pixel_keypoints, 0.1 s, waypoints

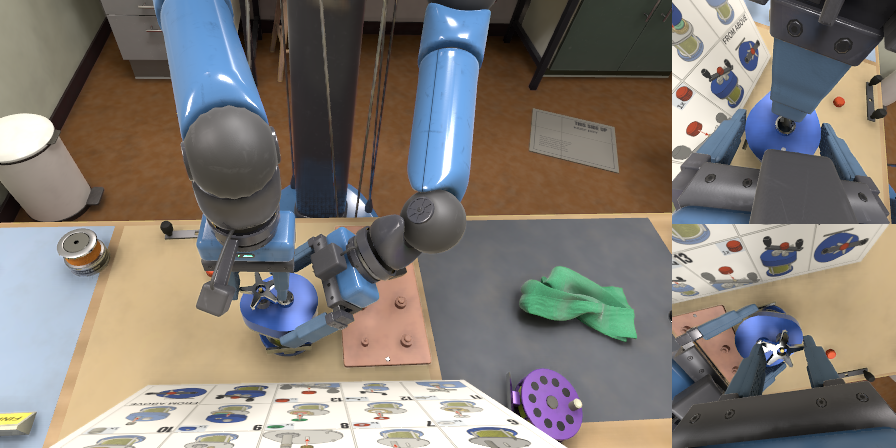R -96 77 528, -5 61 79, -100 -2 -5, 49. L -65 107 573, -79 49 35, -22 -78 59, 94. Base. Camera 600, 4 -61 -79

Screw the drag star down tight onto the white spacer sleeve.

R410505500445591500397590500 L523555498445570490457668508 B500500500
